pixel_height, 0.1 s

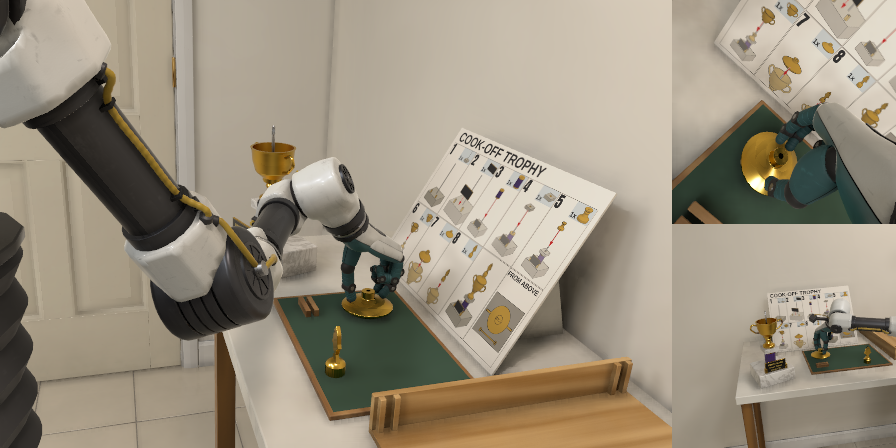R 76 455 953, -3 100 6, 86 -1 50, 40, tips 15 19 124, 23 74 125, 6 74 125, -10 40 66, -22 39 59. Base. Camera 498, 2 34 94, 100 -6 0

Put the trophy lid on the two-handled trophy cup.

R367289044500500500501t500500500i500500500m500500500r500500500l500500500 B500500500
